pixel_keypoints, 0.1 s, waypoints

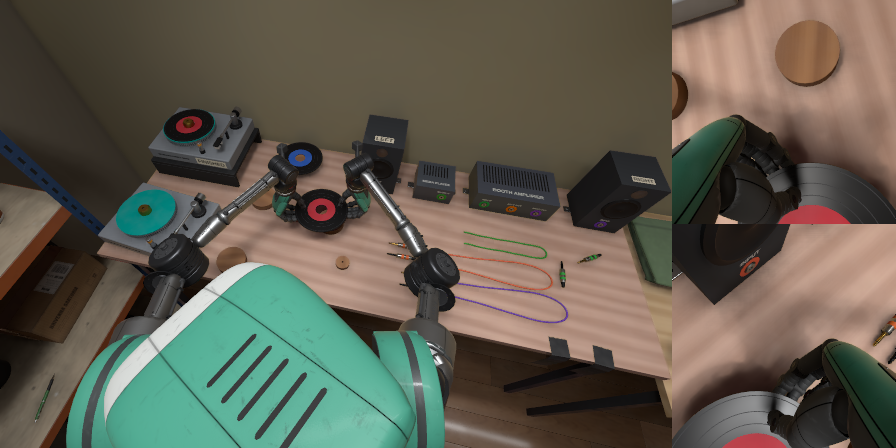R 28 -61 1045, -59 37 72, 81 30 51, 9, tips 15 35 124, 21 59 126, 4 60 124, -13 58 122, -28 58 110. L -120 -54 1036, 54 32 77, 83 -36 -43, 11, tips 15 -34 124, 21 -62 125, 4 -59 125, -13 -64 122, -28 -60 109. Base. Camera 913, 1 -55 -84

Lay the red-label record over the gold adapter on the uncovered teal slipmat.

R520437485494460490499463485t502516494i499489495m500497499r500497499l500499500 L423442485453464487448468483t502481492i499513496m500503498r500503499l500502500 B500500500
